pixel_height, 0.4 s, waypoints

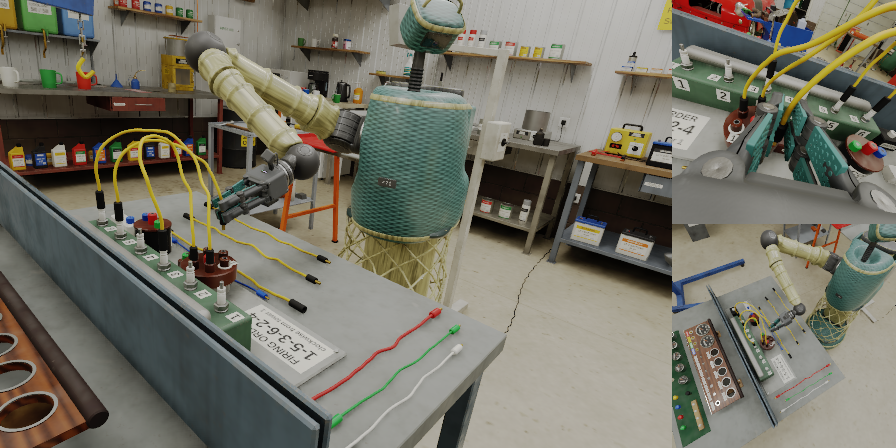R -203 299 857, -63 34 -70, -75 -1 66, 13. Base. Camera 467, 4 34 94, 99 -11 0

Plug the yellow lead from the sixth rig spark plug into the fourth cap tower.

R200216160492501506487
